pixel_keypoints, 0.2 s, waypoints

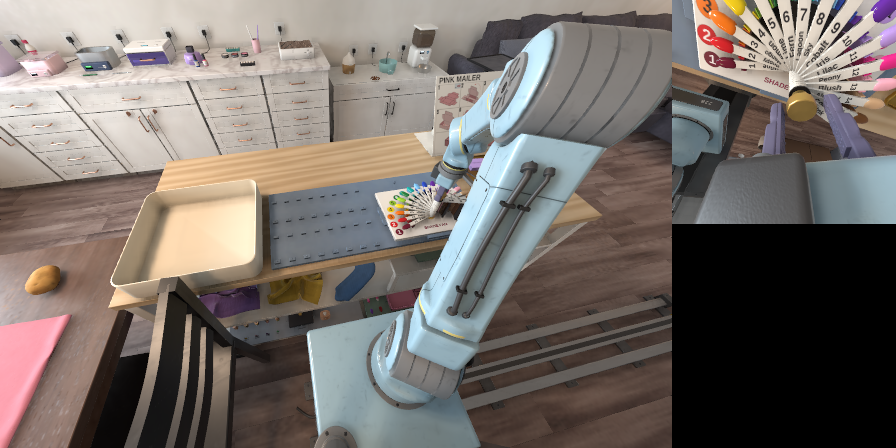R 301 -81 671, 0 62 78, 68 -57 46, 40. Camera 608, 0 -62 -78

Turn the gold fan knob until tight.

R621407496605469490604448503
